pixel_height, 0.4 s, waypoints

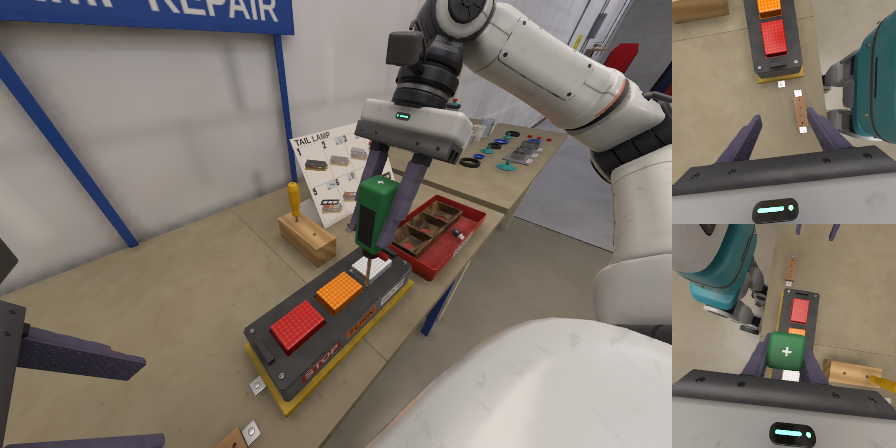R 52 208 257, -28 92 -27, -69 0 72, 42. L -212 294 72, 22 95 21, 69 0 -73, 84. Base. Camera 474, 0 61 80, 100 0 0

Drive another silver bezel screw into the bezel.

R406207260502501499491 L134403180500500500500 B500500500
